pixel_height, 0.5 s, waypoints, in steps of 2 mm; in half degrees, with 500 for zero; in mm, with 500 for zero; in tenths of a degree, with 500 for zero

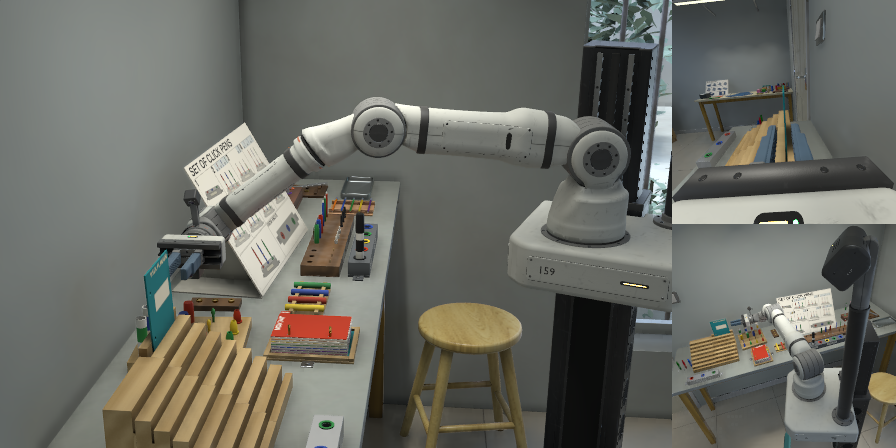R -269 554 1397, -12 0 -99, -99 0 12, 20. Base. Camera 1531, 0 32 95, 100 0 0

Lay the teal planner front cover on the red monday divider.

R169283486500500500500 B500500500
